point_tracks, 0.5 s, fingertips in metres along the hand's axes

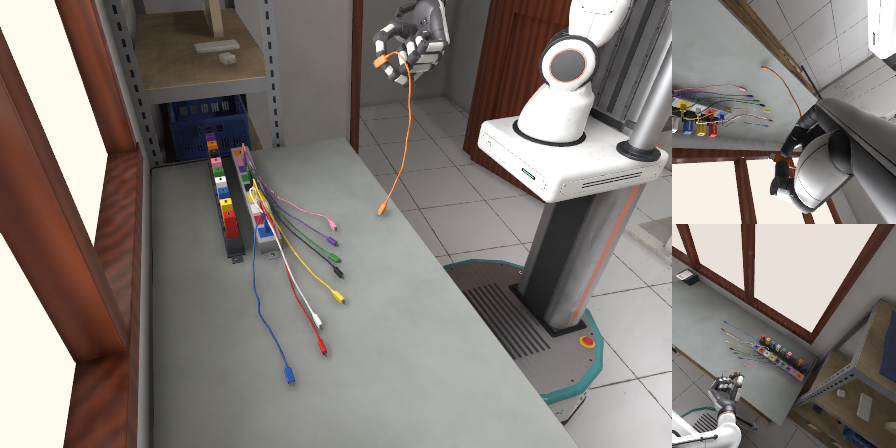R 97 -346 962, -77 43 -48, 44 89 10, 1, tips 25 49 155, 26 80 158, 9 64 89, -14 61 79, -32 60 72. Base. Camera 651, 0 -80 -61
0: (419.1, 46.7, 1.019)
1: (378.6, 55.7, 0.961)
2: (382.9, 65.0, 0.963)
3 thumb: (0.025, 0.049, 0.155)
4 index: (0.026, 0.080, 0.158)
5 middle: (0.009, 0.064, 0.089)
6 ring: (-0.014, 0.061, 0.079)
7 little: (-0.032, 0.060, 0.072)
base: (0.000, 0.000, 0.000)

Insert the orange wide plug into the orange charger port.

0: (418.5, 45.0, 1.012)
1: (377.2, 54.4, 0.956)
2: (381.3, 63.2, 0.958)
3 thumb: (0.026, 0.063, 0.148)
4 index: (0.028, 0.066, 0.150)
5 middle: (0.009, 0.064, 0.088)
6 ring: (-0.015, 0.061, 0.079)
7 little: (-0.031, 0.060, 0.072)
